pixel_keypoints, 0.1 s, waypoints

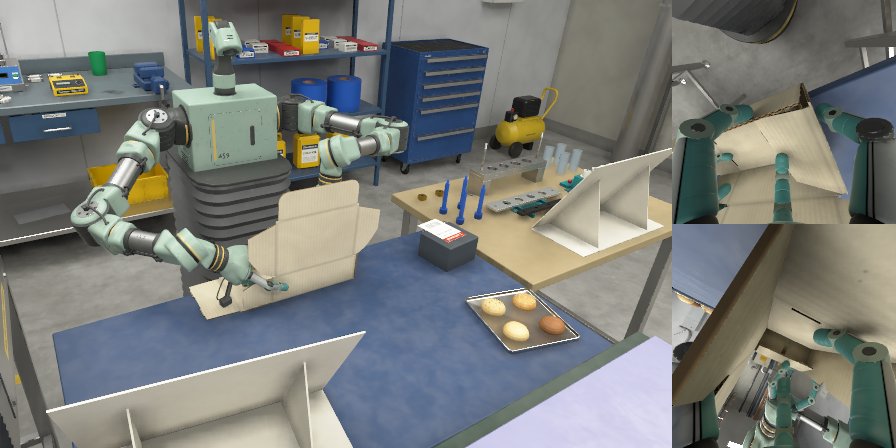R -147 126 1267, 75 29 59, -43 -46 78, 78, tips 0 -48 146, 39 23 146, -41 24 147. L -43 33 1401, -17 90 41, 81 -11 57, 79, tips 0 49 147, 40 -25 146, -39 -26 146. Base. Camera 764, 4 -88 -47

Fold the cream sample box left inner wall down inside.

R397566508448606499431563516t500504499i547510490m500500500 L492456496497513498470519501t500500500i498500500m498505500 B500500500
